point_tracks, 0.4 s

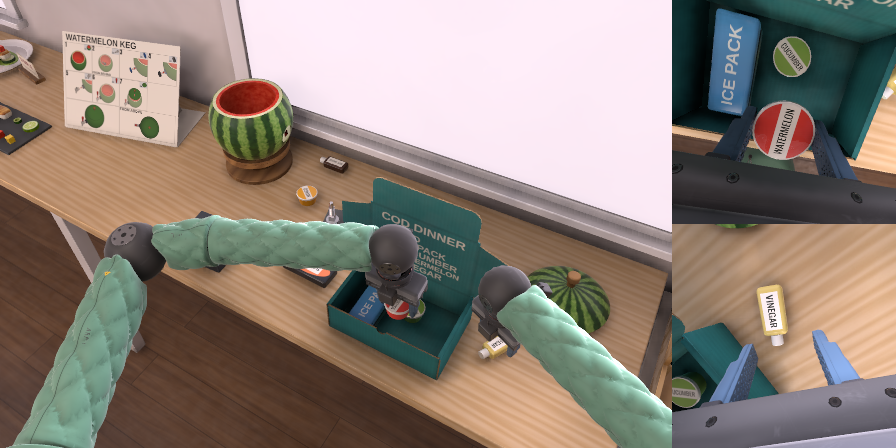R 329 231 1151, 18 55 81, 58 61 -55, 60. L 128 164 1169, 14 57 81, 85 36 -40, 57. Base. Camera 1095, -5 -69 -72
0: (501.1, 311.9, 1.053)
1: (483.7, 323.2, 1.173)
2: (512.8, 351.8, 1.129)
10: (394.5, 273.4, 1.072)
11: (414.5, 310.7, 1.154)
12: (381.1, 295.2, 1.184)
base: (0.000, 0.000, 0.000)

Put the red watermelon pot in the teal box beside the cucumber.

0: (501.0, 311.9, 1.054)
1: (483.7, 323.2, 1.173)
2: (512.8, 351.8, 1.129)
10: (395.2, 294.3, 1.132)
11: (413.9, 327.9, 1.214)
12: (383.4, 313.2, 1.244)
